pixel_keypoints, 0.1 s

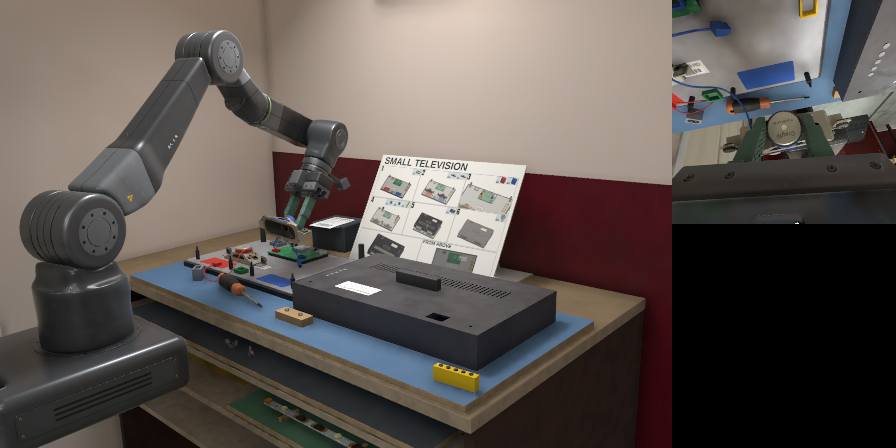R -97 -2 1458, -36 90 -25, 65 5 -76, 42. Base. Camera 482, -4 -97 -23

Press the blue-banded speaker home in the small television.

R467466512439531500453532507 B500500500
